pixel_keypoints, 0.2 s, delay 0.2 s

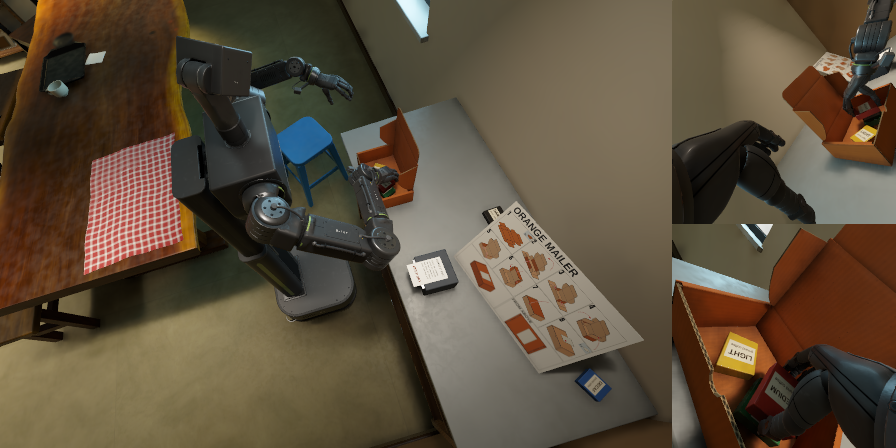R 186 -162 1233, 20 37 91, 75 -65 10, 60, tips 13 3 105, 18 76 106, 4 76 105, -11 77 102, -23 73 92. L 17 -481 1234, 54 49 69, -77 -4 63, 78, tips 13 6 105, 17 -84 106, 3 -85 105, -11 -85 102, -23 -84 88. Base. Camera 1119, -14 -42 -89

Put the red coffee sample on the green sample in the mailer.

R545416514541448514553433512t500523498i500488500m500494500r501497500l500500500 L486277500493318503514309497t500500500m500500501r500500500l500500500 B500500500
